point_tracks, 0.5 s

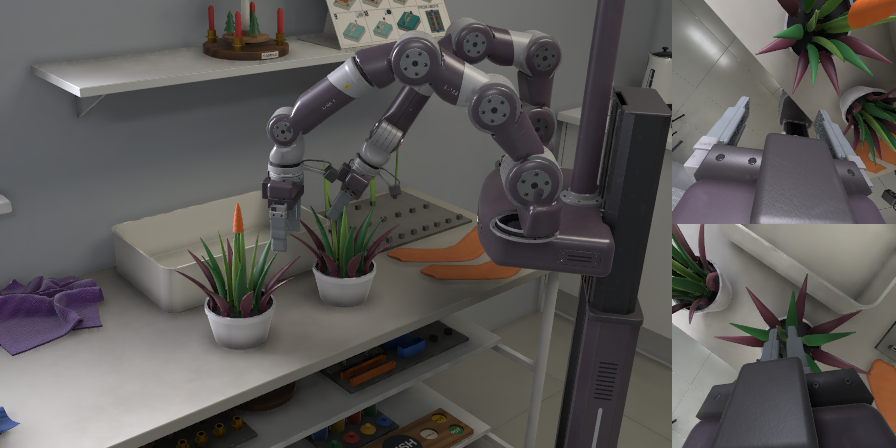R -4 -28 1875, -53 76 38, 12 -38 92, 13. L -99 22 1591, -2 92 39, 20 -37 90, 94. Base. Camera 922, 2 -92 -39
0: (360.8, 171.1, 1.829)
1: (332.5, 213.6, 1.860)
2: (334.2, 208.5, 1.890)
10: (285.2, 177.2, 1.545)
11: (292.5, 223.2, 1.643)
12: (277.7, 245.3, 1.539)
base: (0.000, 0.000, 0.000)

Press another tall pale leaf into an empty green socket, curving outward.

0: (360.7, 174.4, 1.832)
1: (332.7, 215.7, 1.869)
2: (333.7, 212.5, 1.888)
10: (285.3, 177.1, 1.545)
11: (292.6, 223.1, 1.643)
12: (277.8, 245.2, 1.539)
